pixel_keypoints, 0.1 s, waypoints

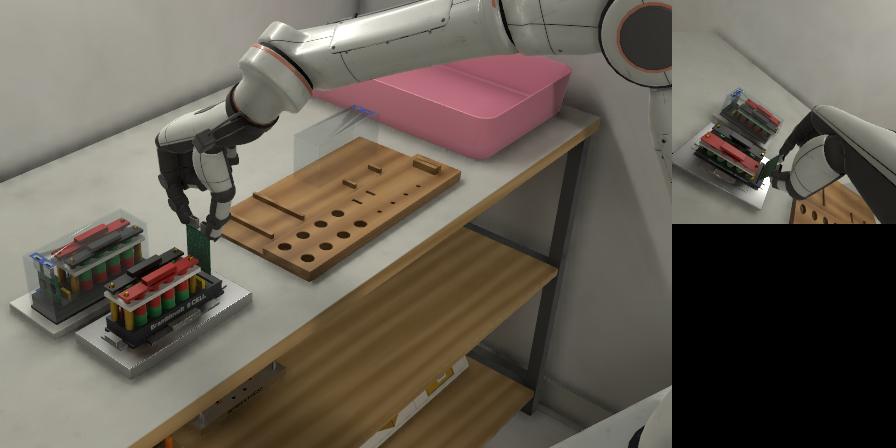R -182 -7 1284, -4 82 57, -76 -39 52, 17, tips 21 40 177, 22 92 178, 9 64 89, -14 61 80, -31 59 72. Camera 1604, 4 -84 -54

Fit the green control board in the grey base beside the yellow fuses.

R360376501369498504358489497t500513497i502487496m500499501r500500500l501500500
